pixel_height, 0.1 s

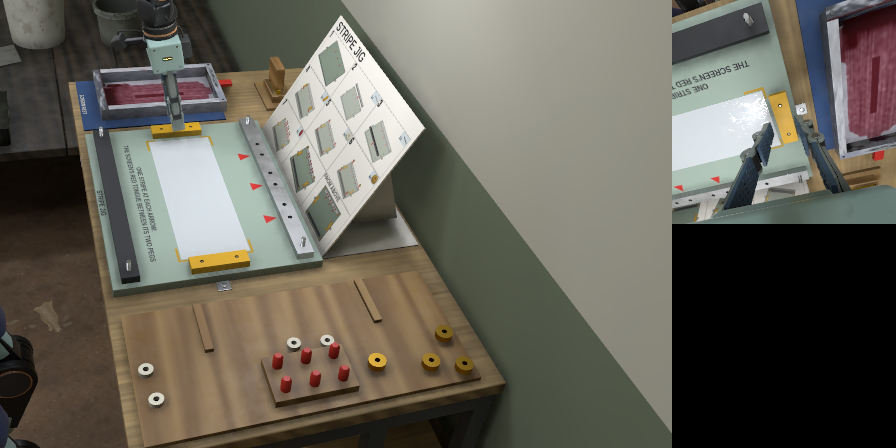R -227 876 1381, 13 99 4, -32 0 95, 40. Base. Camera 943, 7 63 77, 99 -12 0

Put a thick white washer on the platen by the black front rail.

R177106093500506500500
